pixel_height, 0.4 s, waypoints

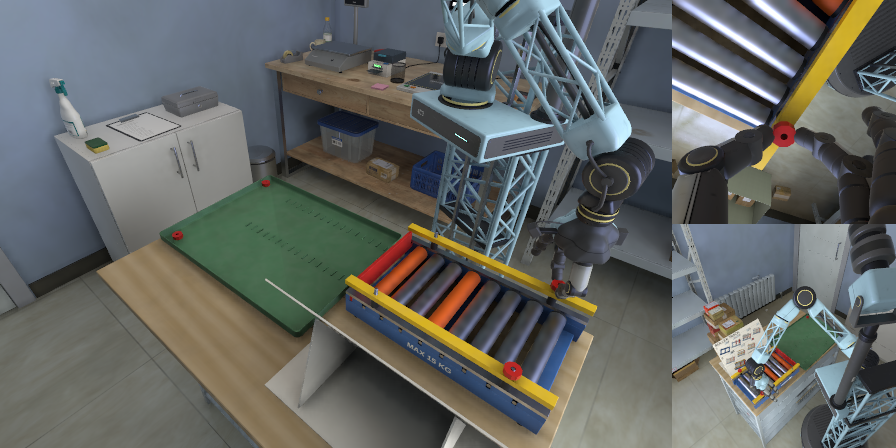R 467 580 571, 4 100 7, 20 -8 98, 21, tips 0 -23 175, 30 95 177, 0 21 178, -30 106 172. Base. Camera 715, 0 60 80, 100 0 0

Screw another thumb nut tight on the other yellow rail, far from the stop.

R559281133500593500486t500511497i500499500m500480493r500502499 B500500500
